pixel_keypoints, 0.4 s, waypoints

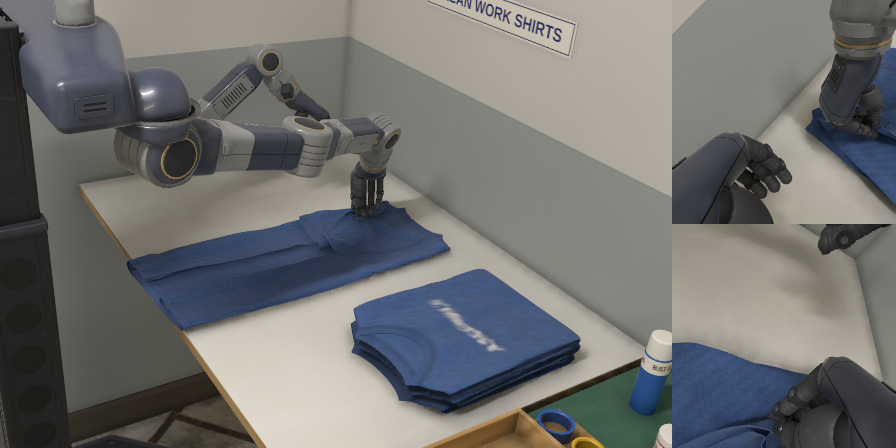R 53 -27 1853, -4 96 29, -14 -29 95, 0, tips 15 51 121, 23 55 127, 4 43 124, -13 47 122, -28 49 109. L -58 -181 1886, -7 88 47, -95 8 -29, 43, tips 15 -17 124, 21 -76 125, 4 -76 125, -12 -77 122, -28 -79 109. Base. Camera 1692, 7 -88 -47

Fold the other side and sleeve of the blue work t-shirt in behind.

R524405502523484499520479503t506530481i495472487m501492496r500500500l500501500 L477310500460384499488382501t500500500i500500500m500500500r500501500l500501500 B500500500
